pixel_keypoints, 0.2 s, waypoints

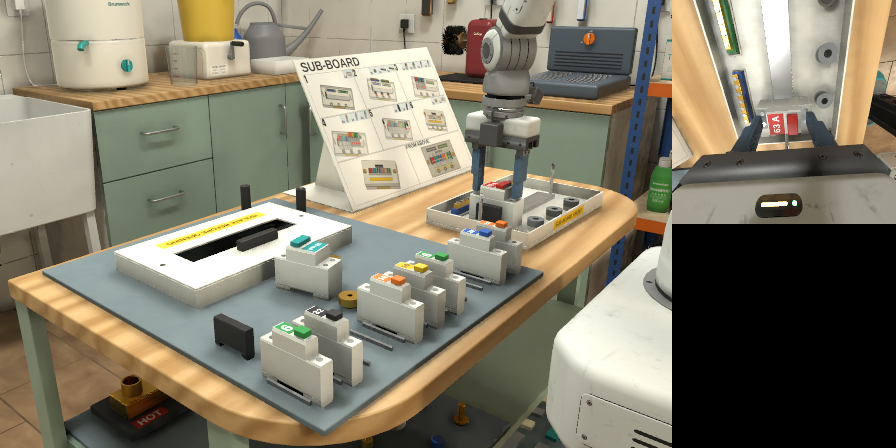R 272 -62 1067, 1 94 34, 74 22 -64, 62. Base. Camera 373, -1 -94 -34

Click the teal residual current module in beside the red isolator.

R662311481634414482678426481 B499500501
